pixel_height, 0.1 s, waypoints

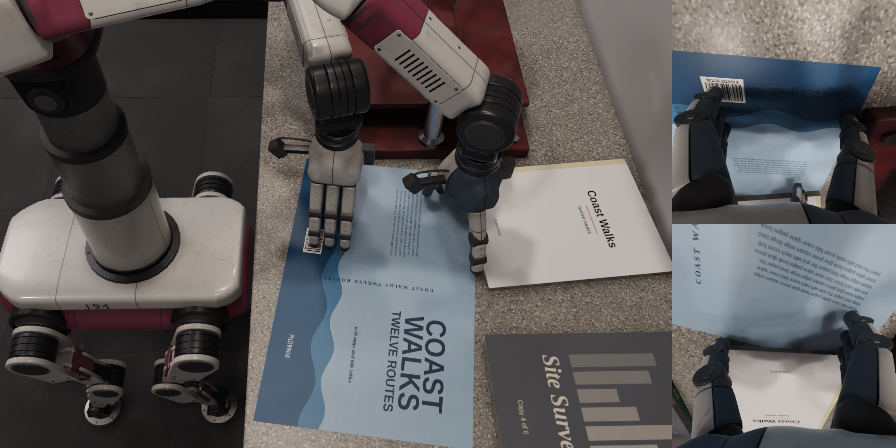R 191 828 580, 0 100 1, -26 -1 97, 126, tips 0 -75 145, 23 74 147, 0 74 147, -23 74 147. L 9 841 631, 0 100 -1, 14 1 99, 126, tips 0 76 145, 23 -74 147, 0 -74 147, -23 -74 147. Camera 856, 1 82 57, 100 -1 0

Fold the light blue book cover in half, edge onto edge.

R458226021499501499500 L328204006501502500500t500499500i500500500m500500500r500500500
